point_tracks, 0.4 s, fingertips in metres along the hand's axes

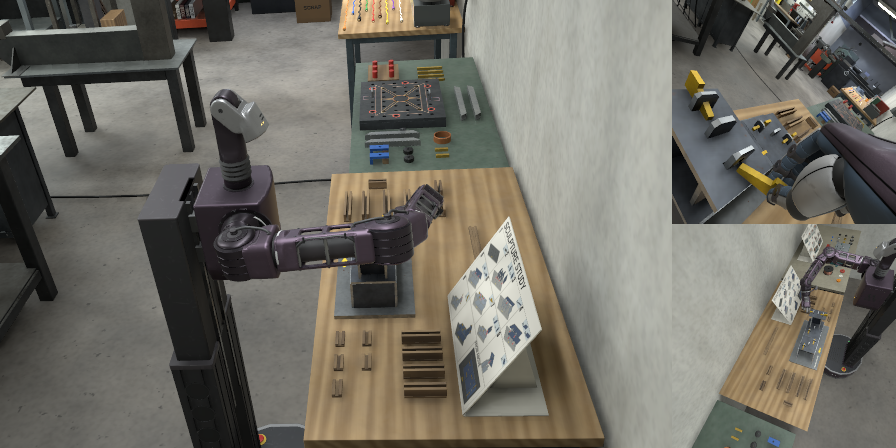R 171 30 1761, 1 78 62, -31 -59 74, 0, tips 13 34 104, 20 46 105, 5 46 105, -8 33 50, -17 32 46. Base. Camera 1246, -7 -83 -56
0: (403.3, 197.1, 1.686)
1: (402.4, 236.7, 1.754)
2: (399.5, 232.1, 1.769)
3 thumb: (0.013, 0.034, 0.104)
4 index: (0.020, 0.046, 0.105)
5 middle: (0.005, 0.046, 0.105)
6 ring: (-0.008, 0.033, 0.050)
7 little: (-0.017, 0.032, 0.046)
base: (0.000, 0.000, 0.000)

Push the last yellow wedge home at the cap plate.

0: (401.3, 196.4, 1.691)
1: (400.2, 236.0, 1.758)
2: (397.3, 231.3, 1.773)
3 thumb: (0.020, 0.075, 0.073)
4 index: (0.015, 0.024, 0.093)
5 middle: (0.003, 0.025, 0.091)
6 ring: (-0.008, 0.034, 0.050)
7 little: (-0.016, 0.032, 0.046)
